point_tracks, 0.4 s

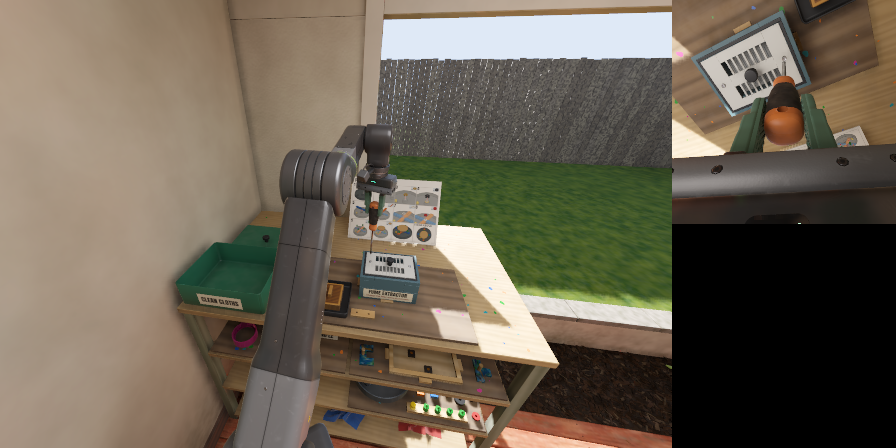R 122 -43 830, 0 86 51, -88 -25 41, 31. Camera 1577, 0 -86 -52
0: (375.9, 173.7, 0.768)
1: (380.5, 211.3, 0.819)
2: (365.6, 207.8, 0.840)

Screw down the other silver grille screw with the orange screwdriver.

0: (375.8, 177.8, 0.775)
1: (378.9, 214.5, 0.829)
2: (366.9, 211.4, 0.846)
